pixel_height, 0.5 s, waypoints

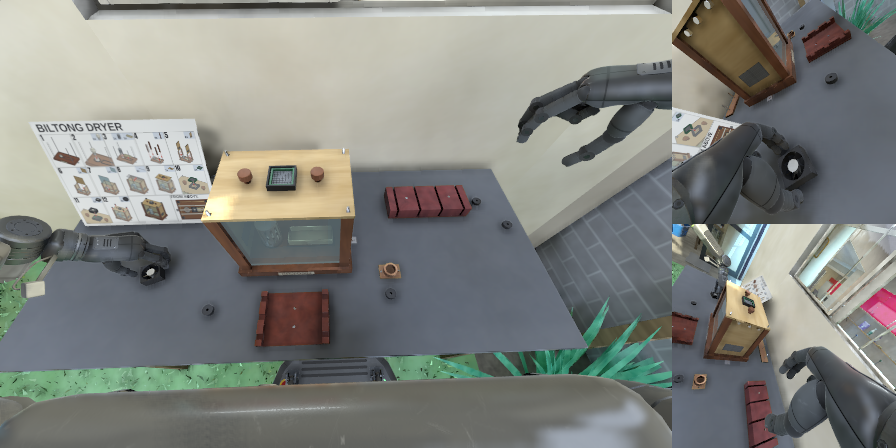R 330 244 306, -17 98 11, -82 -21 53, 61, tips 15 9 125, 24 84 125, 6 84 126, -10 40 66, -22 39 60. L -487 586 246, 0 100 0, -92 0 -40, 61, tips 15 -9 124, 24 -84 126, 6 -85 125, -10 -40 66, -22 -39 60. Base. Head -2 54. Camera 616, 0 84 55, 100 0 0

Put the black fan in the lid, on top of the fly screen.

R548144372500498499499t500500500i500500500m500499500r500500499l501500499 L149268021501500499494t500496500i500503500m500504500r500499500l500500500 B500500500 E500500
